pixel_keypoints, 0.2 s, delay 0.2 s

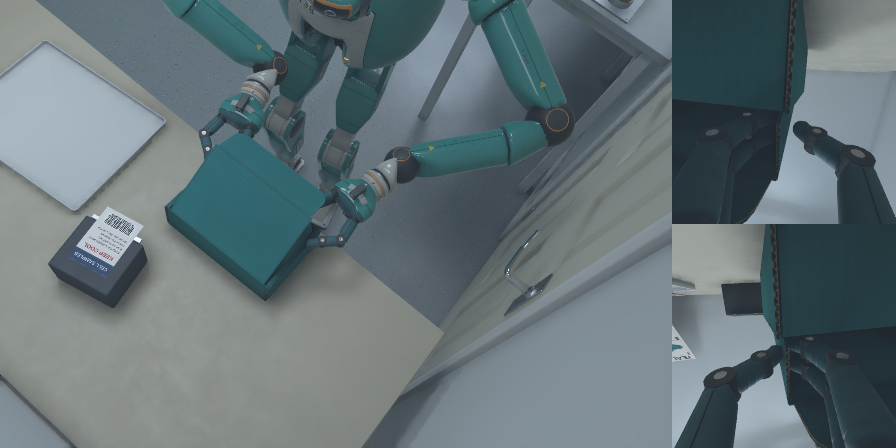R -232 -120 1146, -43 84 -34, 90 44 -3, 0, tips 0 -8 144, 12 6 147, -12 6 146. L -52 19 1113, -77 57 -28, 63 74 -22, 17, tips 0 18 145, 12 -17 147, -12 -17 147. Base. Camera 1963, 17 -42 -89

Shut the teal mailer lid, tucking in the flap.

R408332500373401501382408501t500518491i500479488m500486494 L522457502480524501465498502t500502500i500498500m500498500 B500500500
